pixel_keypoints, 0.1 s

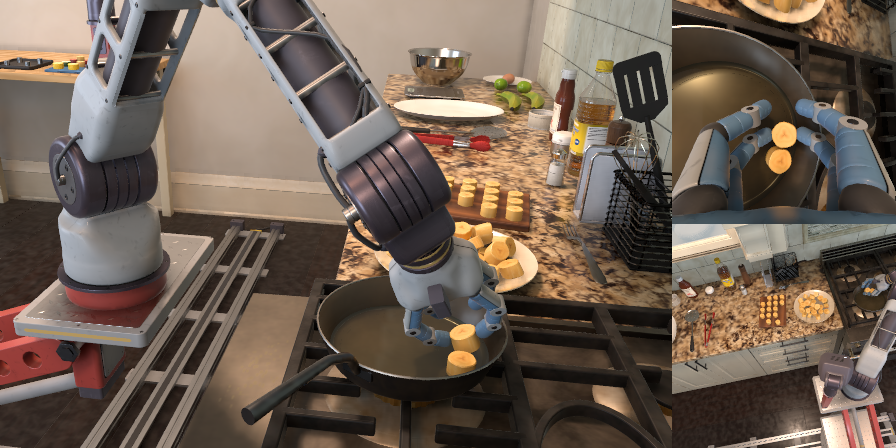R 144 110 726, 37 56 74, 93 -28 -26, 26, tips 18 -21 147, 18 21 146, -18 21 147, -18 -21 146. Base. Camera 1398, 3 -92 -40

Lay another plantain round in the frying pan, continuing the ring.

R594572506600657506642642505t500497500i500504500m500497498r500502498 B500500500
